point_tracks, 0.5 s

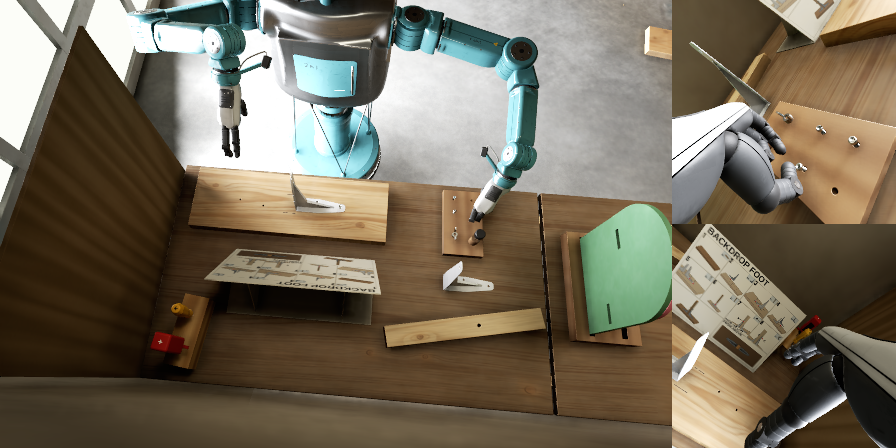R -239 -226 1088, -1 33 94, -14 93 -33, 96, tips 15 -12 123, 21 106 124, 4 106 125. L 423 -37 1333, 0 33 94, 50 -82 29, 5, tips 18 -32 107, 18 -62 107, 6 -43 74. Base. Camera 1294, 1 -33 -94
0: (227.7, 103.0, 0.975)
1: (243.4, 111.8, 1.107)
2: (233.5, 152.4, 1.069)
3: (0.015, -0.012, 0.123)
4: (0.021, 0.106, 0.124)
5: (0.004, 0.106, 0.125)
10: (487.7, 195.1, 1.220)
11: (476.3, 207.3, 1.336)
12: (472.9, 214.0, 1.329)
13: (0.018, -0.032, 0.107)
14: (0.018, -0.062, 0.107)
15: (0.006, -0.043, 0.074)
base: (0.000, 0.000, 0.000)

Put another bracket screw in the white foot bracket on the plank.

0: (227.7, 103.2, 0.975)
1: (243.5, 111.9, 1.107)
2: (233.6, 152.5, 1.069)
10: (485.1, 198.4, 1.241)
11: (474.2, 210.1, 1.358)
12: (470.8, 216.8, 1.351)
13: (0.017, -0.032, 0.107)
14: (0.017, -0.062, 0.107)
15: (0.006, -0.044, 0.074)
